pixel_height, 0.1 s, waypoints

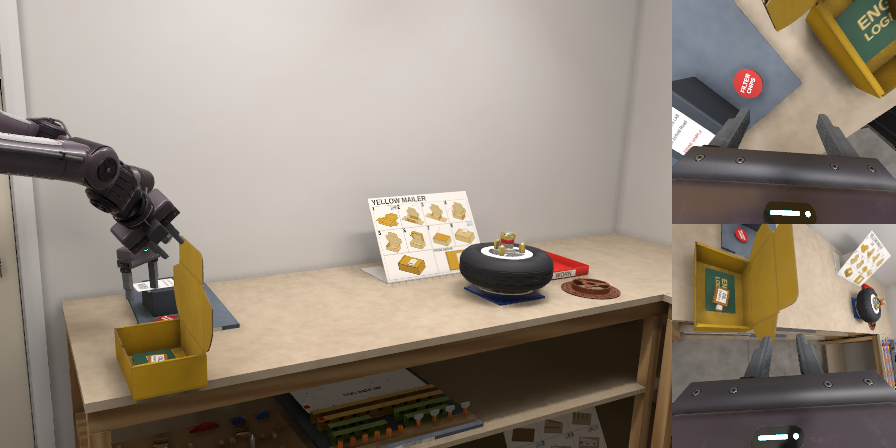R -316 315 1218, 25 65 72, 69 -64 34, 30. L -494 536 1610, 5 100 1, -39 3 -92, 84. Base. Camera 664, 0 22 98, 100 -1 0

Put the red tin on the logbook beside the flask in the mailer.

L153287118500515503500 B500500500
